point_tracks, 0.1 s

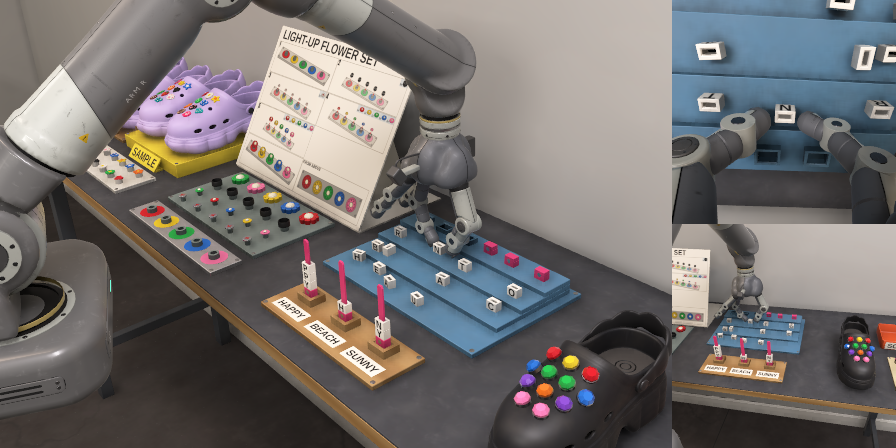R 166 22 1307, 7 89 46, -59 -33 74, 24, tips 0 -24 176, 30 125 157, 0 23 178, -30 124 157. Base. Camera 666, -7 -89 -45
0: (440.0, 166.3, 1.252)
1: (450.8, 241.6, 1.290)
2: (431.9, 232.1, 1.323)
3: (0.000, -0.024, 0.176)
4: (0.030, 0.125, 0.157)
5: (0.000, 0.023, 0.178)
6: (-0.030, 0.124, 0.157)
base: (0.000, 0.000, 0.000)

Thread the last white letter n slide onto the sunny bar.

0: (440.0, 167.0, 1.252)
1: (449.2, 241.4, 1.294)
2: (433.5, 233.5, 1.320)
3: (0.000, -0.019, 0.176)
5: (0.000, 0.017, 0.178)
6: (-0.030, 0.124, 0.158)
